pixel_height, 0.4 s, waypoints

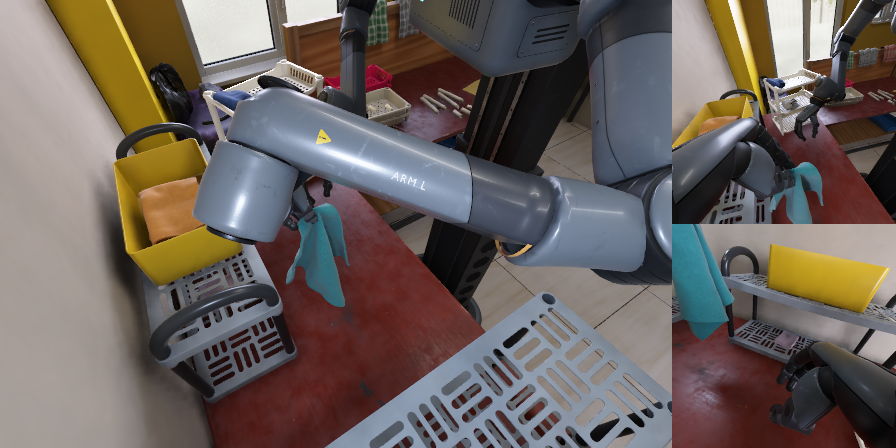R -62 577 606, 21 91 -36, -87 0 -49, 28, tips 17 24 123, 26 69 125, 6 69 124, -15 69 121. L -57 360 344, 40 88 25, 60 -5 -80, 0, tips 16 -35 124, 24 -52 125, 6 -52 124, -13 -48 121. Base. Camera 743, -2 75 66, 100 3 0

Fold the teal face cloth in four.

R317194166500500500501t500500500i500500500m500500499r500500500 L305210383t503478491i499514494m500505498r500500500 B500500500
